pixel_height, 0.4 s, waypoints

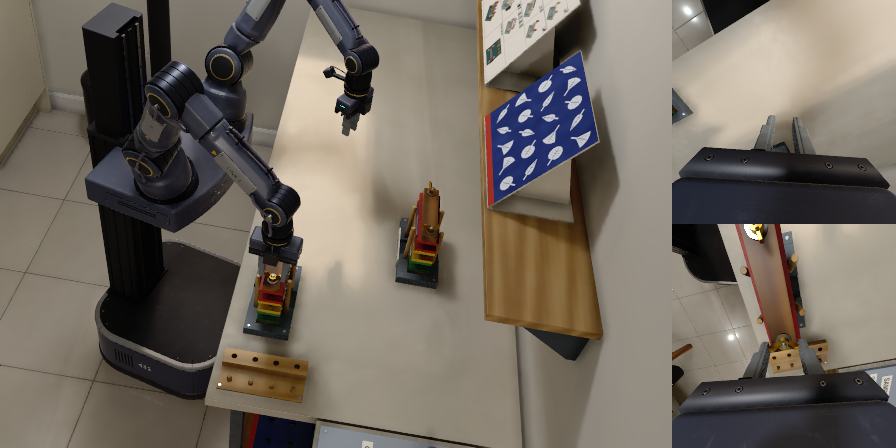R 25 1333 1091, 0 100 0, 97 0 -24, 41. L 203 1293 1591, 0 100 0, 60 0 80, 24. Base. Camera 1535, 9 72 68, 99 -13 0

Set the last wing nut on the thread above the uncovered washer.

R273272202500508500515 L349127242500500500500 B500500500
